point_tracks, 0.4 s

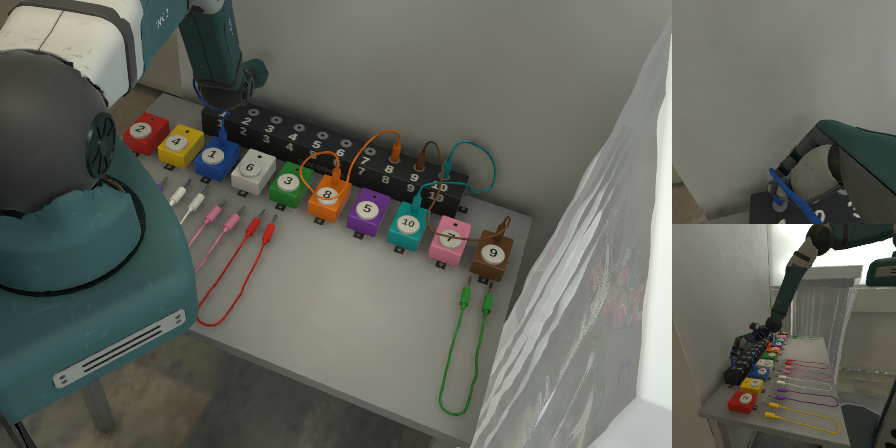R -203 -276 1309, -51 3 86, 78 -42 47, 0, tips 15 36 124, 16 53 126, 6 44 73. Base. Camera 1653, 9 -66 -75
0: (255.8, 67.4, 1.206)
1: (226.6, 83.0, 1.304)
2: (235.3, 79.8, 1.314)
3: (0.015, 0.036, 0.124)
4: (0.016, 0.053, 0.126)
5: (0.006, 0.044, 0.073)
base: (0.000, 0.000, 0.000)

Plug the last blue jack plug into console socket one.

0: (256.1, 75.5, 1.218)
1: (227.2, 90.2, 1.317)
2: (235.8, 86.9, 1.326)
3: (0.016, 0.052, 0.120)
4: (0.019, 0.036, 0.119)
5: (0.006, 0.044, 0.069)
